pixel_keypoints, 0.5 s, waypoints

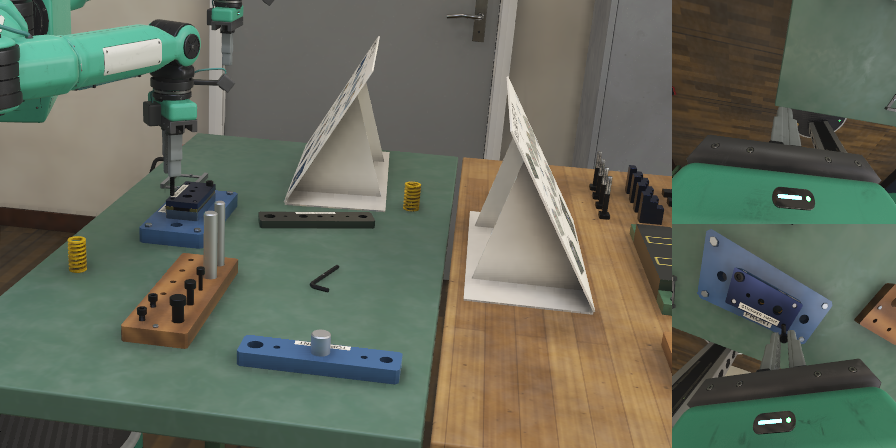R -276 -95 1618, -5 94 33, 49 32 -81, 12. L -249 -376 2202, -5 94 33, -14 32 -94, 0. Base. Camera 582, 5 -94 -34

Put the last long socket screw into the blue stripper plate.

R336320503334422500338426506 L392175500
